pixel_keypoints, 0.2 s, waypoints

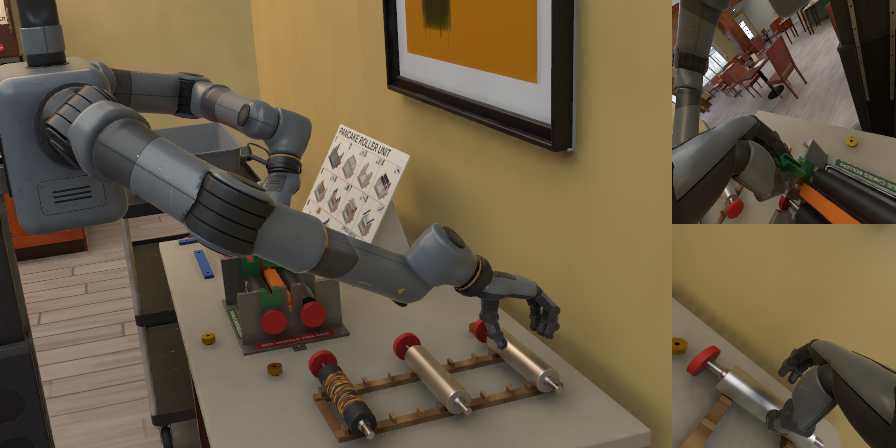R 295 175 1341, 28 90 35, 91 -36 20, 49, tips 17 14 123, 27 80 125, 6 80 124, -16 81 121. L -118 44 1519, 7 95 31, 27 -32 91, 12, tips 17 -33 123, 25 -60 125, 6 -61 125, -13 -55 121. Base. Camera 666, -8 -95 -31

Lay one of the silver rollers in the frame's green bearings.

R666563500663671500698649500t500500500i500499500m500500500r500500500 L445439497453531494452536500t503482494i499511496m500507497r499499500 B500500500
